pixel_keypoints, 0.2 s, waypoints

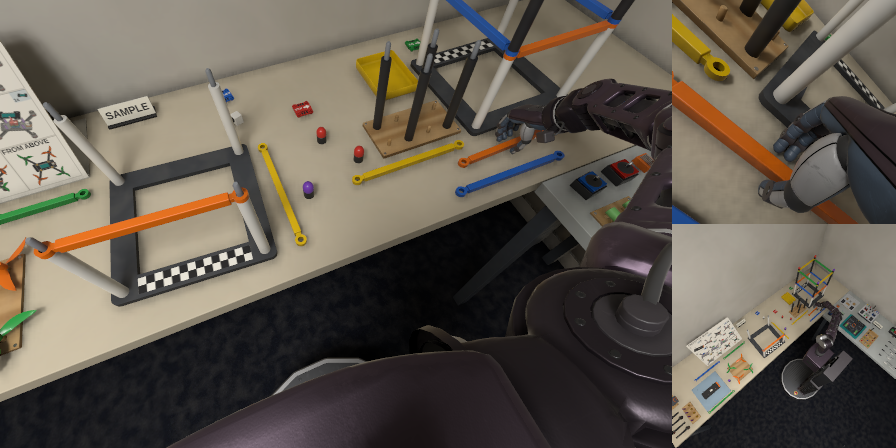R 382 -181 737, 1 49 87, -42 -79 45, 28, tips 13 19 104, 18 59 105, 3 59 105, -11 59 102, -23 61 92. Base. Head -23 60. Camera 1327, 0 -49 -87

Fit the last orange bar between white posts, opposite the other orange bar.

R697312501675388503664369499t500503500i500498500m500498500r500498500l500498500 B500500500
